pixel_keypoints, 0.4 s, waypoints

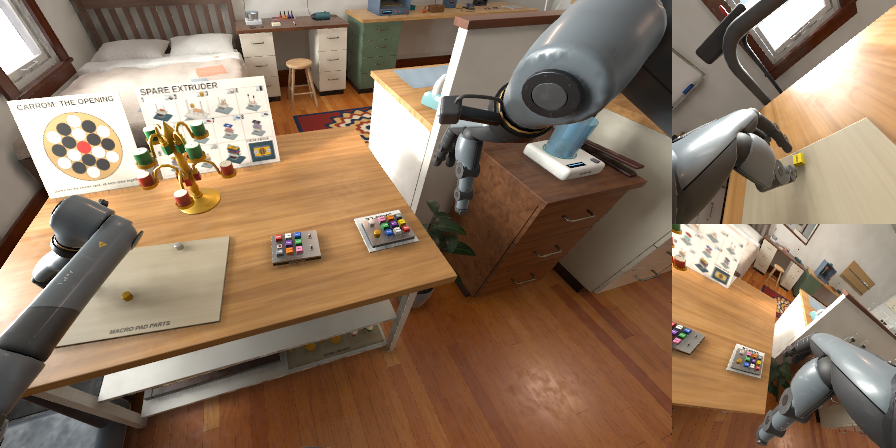R 183 -69 434, 0 70 72, 7 -72 69, 96, tips 17 -13 122, 29 106 123, 6 107 125, -18 107 121. L -590 137 641, -4 71 71, 94 -22 27, 9, tips 17 -29 124, 25 -64 125, 6 -44 75, -13 -40 67. Camera 1406, 0 -69 -72

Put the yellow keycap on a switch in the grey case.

R644318501 L214549530258593527239599524t500500500i500499501m500500500r500500499
